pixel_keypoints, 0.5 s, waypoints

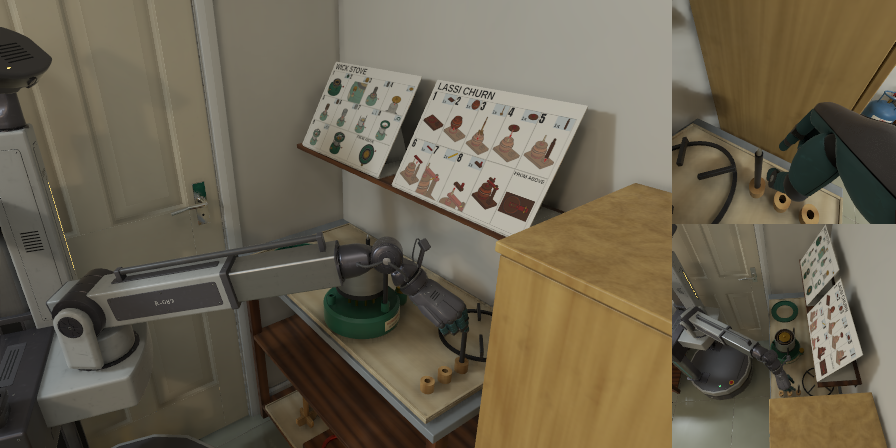R 269 221 1100, 40 66 63, 63 30 -72, 12, tips 15 26 122, 15 69 123, 7 36 87, -9 31 78, -18 32 70. Base. Camera 845, -3 -90 -43

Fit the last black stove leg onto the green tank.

R613602522623644518631651523t500500500i500500500m500500500r500500499l500500501 B501500500
